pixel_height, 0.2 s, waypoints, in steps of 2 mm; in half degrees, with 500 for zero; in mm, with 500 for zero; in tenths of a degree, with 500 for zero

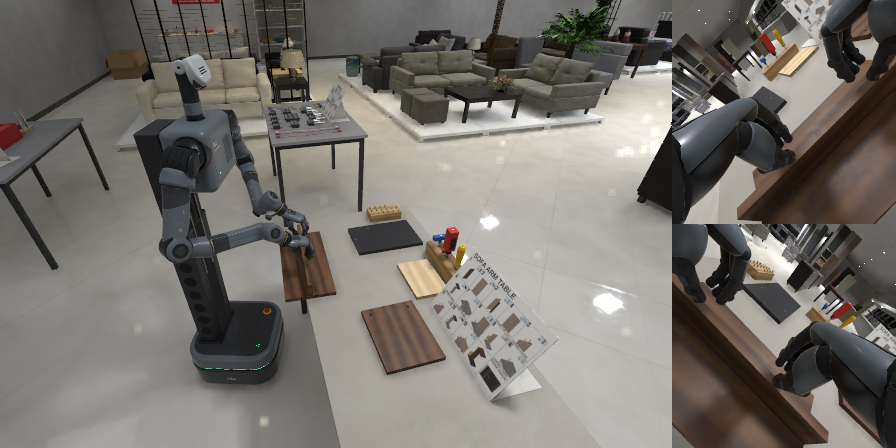R -158 958 1186, 13 99 6, 89 -14 43, 12, tips 16 33 124, 25 60 125, 6 62 126, -14 61 121. L -188 958 1347, 14 99 -2, -99 14 4, 12, tips 17 -33 124, 25 -60 125, 6 -62 126, -14 -60 121. Base. Camera 1799, -1 56 83, 100 1 0

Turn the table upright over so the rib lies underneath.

R303254421500500500499t500500500i500500500m500499500r500500500 L299233422500500500499t500500500i500499500m500502499r500500500 B500500500
